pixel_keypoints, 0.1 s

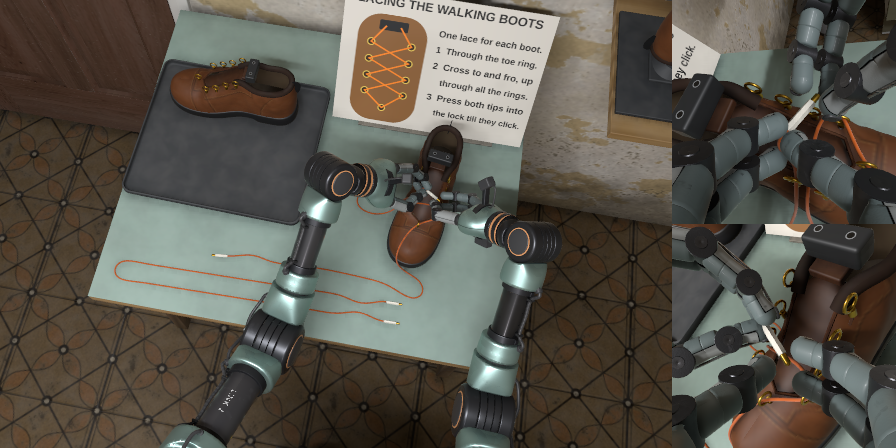R 204 -39 1349, -52 -30 80, 85 -22 47, 9, tips 0 -14 146, 12 12 147, -12 12 146. L 163 -67 1360, 74 7 67, -5 100 -5, 0, tips 0 6 147, 12 -6 148, -12 -5 148. Base. Camera 2144, 1 -36 -93

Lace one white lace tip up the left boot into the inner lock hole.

R657497506607472504616468502t500500500i500500500m500500500 L544438492583455498582439499t500493497i500506497m500505498 B500500500
